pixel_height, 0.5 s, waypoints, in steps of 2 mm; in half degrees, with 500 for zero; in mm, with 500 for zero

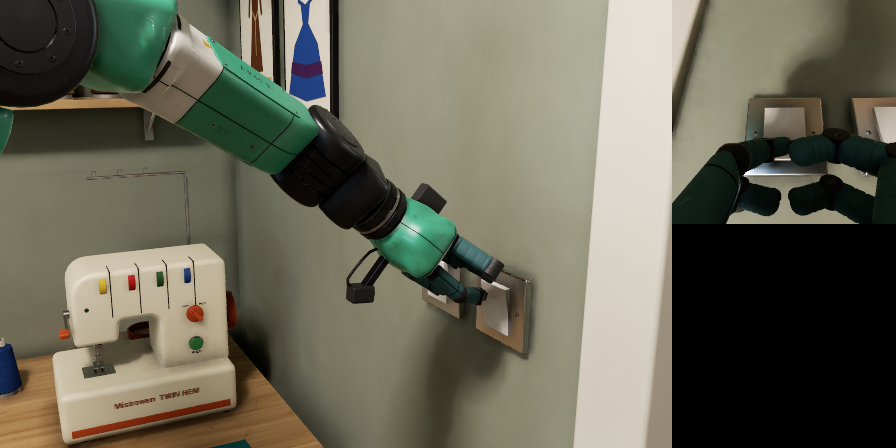R 155 240 721, 70 64 31, -42 2 91, 0, tips 0 0 146, 18 11 108, -18 11 108, -18 -11 108. Camera 1505, 0 22 98, 100 0 0

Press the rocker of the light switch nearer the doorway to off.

R483290632500500500500t500501500i500500500m500500500r500500500
